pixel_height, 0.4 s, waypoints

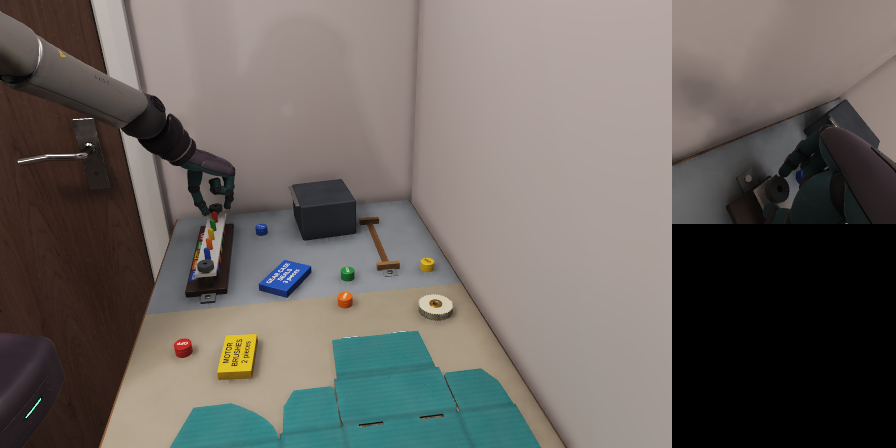R -253 423 930, 0 100 0, 79 0 61, 18, tips 16 24 124, 15 70 126, 7 44 64, -10 42 57, -22 41 52. Base. Camera 483, -1 45 89, 100 3 0

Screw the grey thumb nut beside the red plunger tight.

R215205061518516511499t499501500i500501500m499500507r500498505l501498505 B500500500
